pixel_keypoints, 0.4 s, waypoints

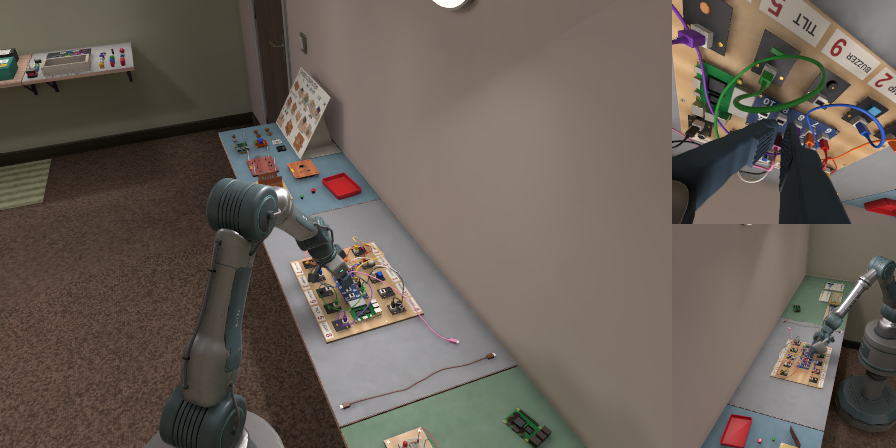R 25 167 1482, 35 57 74, -55 -51 66, 9. Base. Camera 1063, -3 -81 -58

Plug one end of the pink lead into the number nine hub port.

R494551500510587502507580498 B500500500
